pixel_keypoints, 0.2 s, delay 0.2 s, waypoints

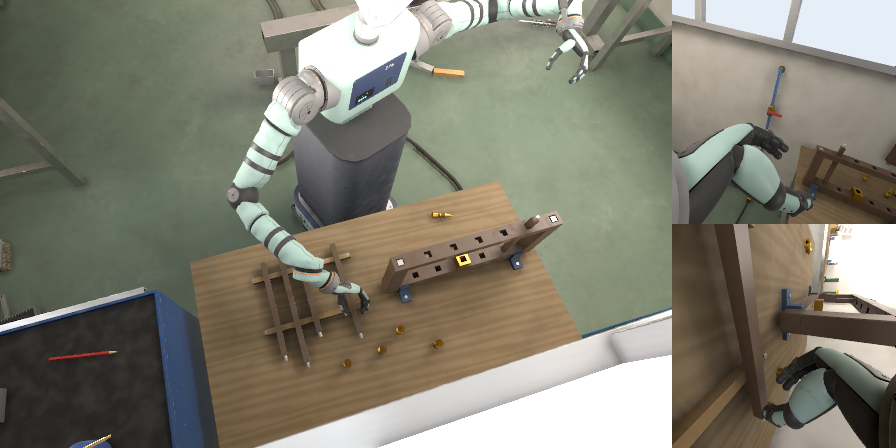R 52 247 1175, 20 91 37, 96 -26 13, 30, tips 12 18 105, 17 60 105, 4 61 105. L 611 -411 1121, -54 82 16, -79 -57 25, 56, tips 13 -5 104, 18 -74 106, 4 -74 105. Base. Camera 1224, 1 -42 -91

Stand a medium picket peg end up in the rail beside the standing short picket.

R512588512510646511530636512t500500500i501500499m500499500 L751213499711264499735282501t500500500i500500500m500500500 B499500500
